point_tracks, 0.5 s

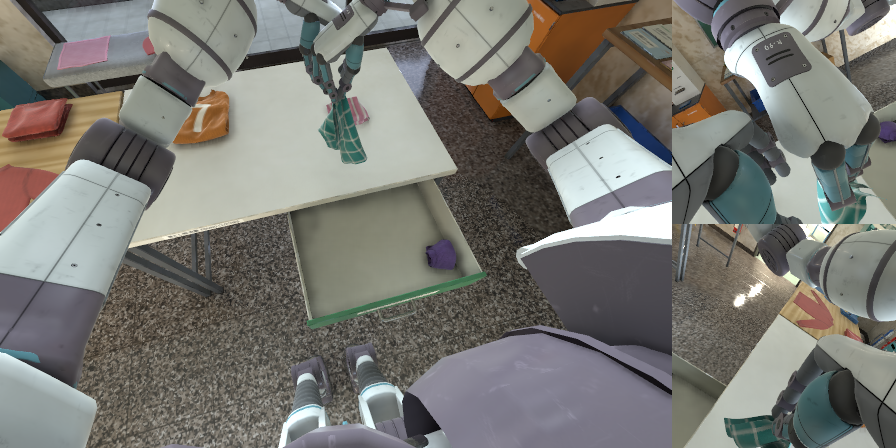R 3 -306 602, 0 43 90, -97 23 -11, 0, tips 22 50 153, 29 66 156, 5 63 154. L -16 -372 632, 3 56 83, -97 22 -11, 51, tips 21 -22 153, 30 -93 155, 6 -94 154. Base. Head -15 64. Camera 1512, 0 -44 -90
0: (336.7, 35.0, 0.494)
1: (340.5, 90.4, 0.603)
2: (332.2, 91.9, 0.601)
3: (0.022, 0.050, 0.153)
4: (0.029, 0.066, 0.156)
5: (0.005, 0.063, 0.154)
10: (325.4, 9.5, 0.532)
11: (314.3, 72.8, 0.628)
12: (342.5, 68.3, 0.636)
13: (0.021, -0.022, 0.153)
14: (0.030, -0.093, 0.155)
15: (0.006, -0.094, 0.154)
base: (0.000, 0.000, 0.000)
head: (-0.263, 1.116)

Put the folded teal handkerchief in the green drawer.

0: (336.6, 34.8, 0.494)
1: (340.5, 90.3, 0.603)
2: (332.1, 91.8, 0.601)
3: (0.026, 0.081, 0.139)
4: (0.029, 0.041, 0.144)
5: (0.006, 0.053, 0.149)
10: (299.2, 8.4, 0.520)
11: (291.4, 71.1, 0.621)
12: (320.3, 66.4, 0.628)
13: (0.022, -0.022, 0.153)
head: (-0.261, 1.114)
